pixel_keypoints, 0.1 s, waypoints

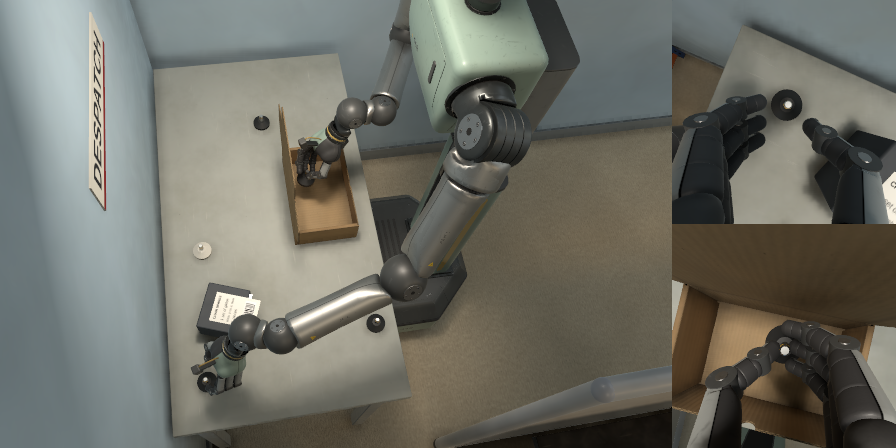R -75 -145 1602, -49 55 67, -45 -82 35, 7, tips 0 -12 145, 23 7 146, 0 12 147, -23 7 146. L -292 357 1400, -45 55 71, -48 -81 33, 37, tips 0 29 144, 23 -26 146, 0 -26 146, -23 -27 146. Base. Camera 2304, 7 -42 -91

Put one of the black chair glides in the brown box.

R488395533469439532467430531t500503499i500500501m500494498r500500501 L388697520369714517376739520t500495500i500508500m500508500r500506500 B500500500
